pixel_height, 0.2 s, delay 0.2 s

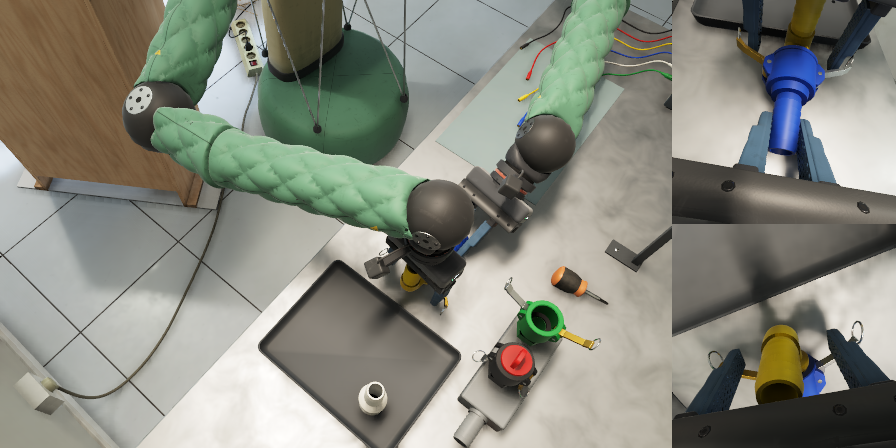R 131 814 330, 0 100 0, -67 0 75, 82. L 201 822 393, -59 62 -52, -66 0 75, 24. Camera 844, 0 89 46, 100 0 0

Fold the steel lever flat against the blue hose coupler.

R429264029502500498528 L454242022500499500476
